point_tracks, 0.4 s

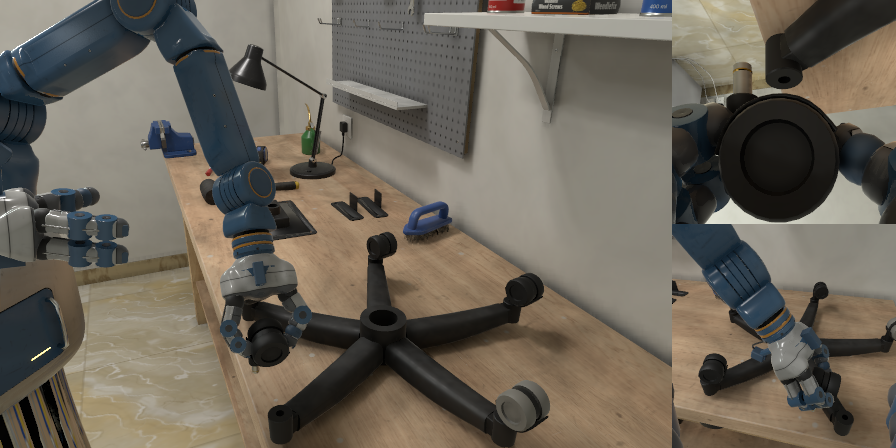R -277 -7 580, 81 -7 58, 56 37 -74, 115, tips 0 -72 116, 15 70 117, -15 70 117. L -95 158 705, 19 96 -21, 96 -14 22, 41, tips 0 31 114, 16 -33 117, -16 -32 117. Camera 1447, -1 -92 -40
0: (-36.4, 224.4, 0.510)
1: (81.9, 196.8, 0.629)
2: (106.7, 239.8, 0.530)
3: (0.000, -0.072, 0.116)
4: (0.015, 0.070, 0.117)
5: (-0.015, 0.070, 0.117)
10: (253.5, 253.0, 0.731)
11: (288.3, 332.6, 0.712)
12: (245.0, 340.9, 0.698)
13: (0.000, 0.031, 0.114)
14: (0.016, -0.033, 0.117)
15: (-0.016, -0.032, 0.117)

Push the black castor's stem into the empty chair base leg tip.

0: (-36.4, 224.3, 0.510)
1: (81.9, 196.7, 0.630)
2: (106.6, 239.6, 0.530)
10: (251.9, 254.6, 0.729)
11: (281.0, 335.6, 0.707)
12: (247.8, 341.7, 0.696)
13: (0.000, 0.007, 0.101)
14: (0.012, -0.007, 0.105)
15: (-0.012, -0.009, 0.106)
